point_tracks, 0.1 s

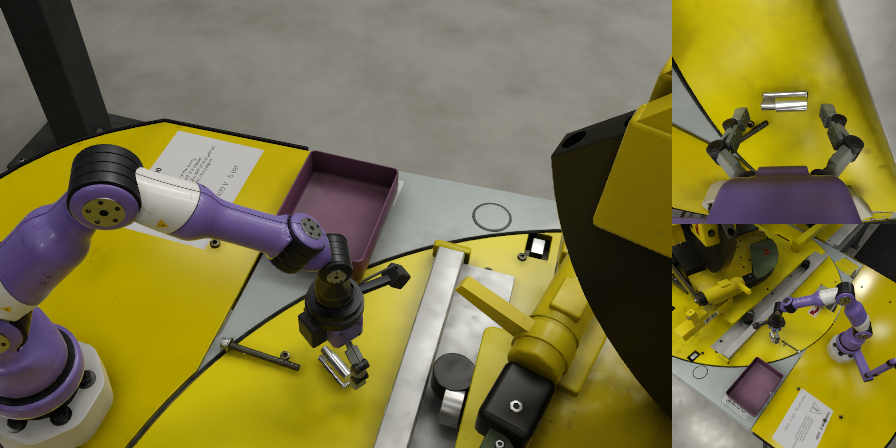R 0 175 939, 1 66 75, 58 61 -54, 82. Camera 850, -2 -66 -75
0: (333.6, 304.6, 0.849)
1: (313.1, 330.4, 0.967)
2: (358.5, 385.8, 0.912)

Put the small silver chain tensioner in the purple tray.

0: (333.4, 308.9, 0.855)
1: (316.6, 338.2, 0.969)
2: (354.6, 384.7, 0.923)
